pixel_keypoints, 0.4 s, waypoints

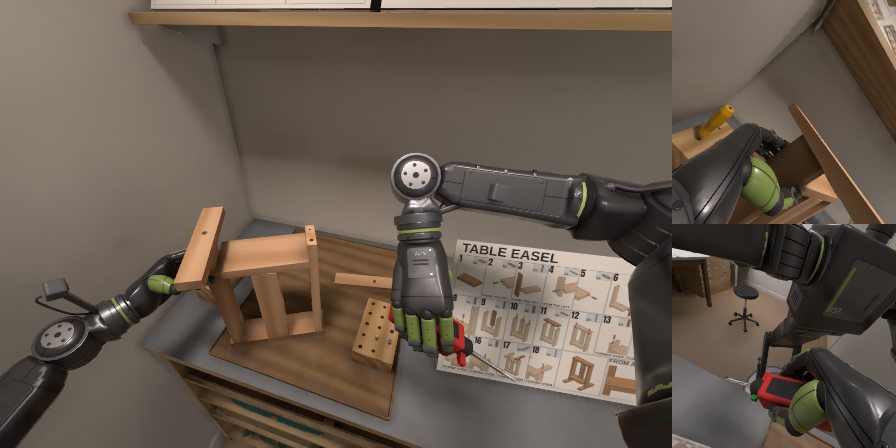R 154 155 400, 29 81 51, -26 58 -77, 36, tips 15 21 124, 21 72 126, 3 72 126, -13 71 122, -28 69 109. L -243 83 523, 98 -13 17, 22 61 -76, 53, tips 15 -14 124, 21 -82 125, 4 -82 125, -12 -83 122, -27 -77 109. Base. Head -13 38. Camera 639, 0 -79 -61

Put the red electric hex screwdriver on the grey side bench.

R598671713626719622633755653t498541483i500478494m501488496r501492498l501496500 L306578499372579511376547490t506448479i499531493m501519495r500508499l500500500 B500500500
